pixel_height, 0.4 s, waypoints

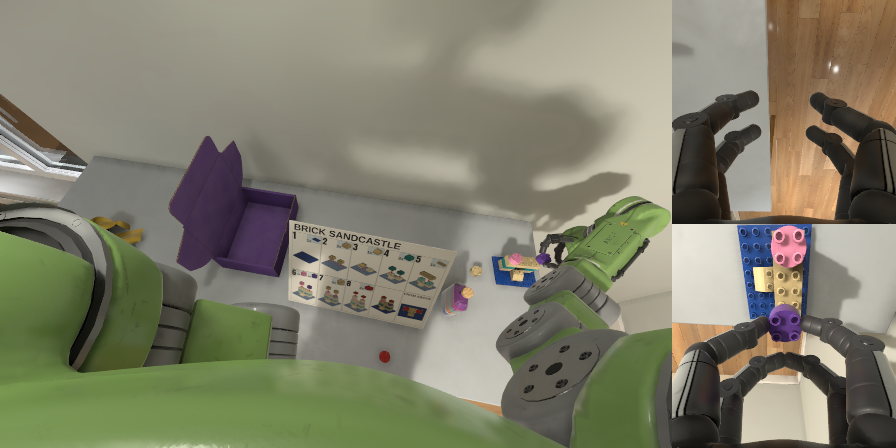R 635 765 276, -1 100 0, 10 0 100, 24, tips 18 -19 145, 18 22 146, -18 5 140, -18 -5 141. L -497 661 29, 0 100 0, -17 0 -98, 46, tips 18 31 147, 18 -31 147, -18 -31 147, -18 31 147. Base. Camera 882, 0 89 45, 100 0 0

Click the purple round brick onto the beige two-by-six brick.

R548258105501500499485t500531483i500454472m500473482r500527482 L109348221500500500501t500500500i500500500m500500500r500500500 B500499500
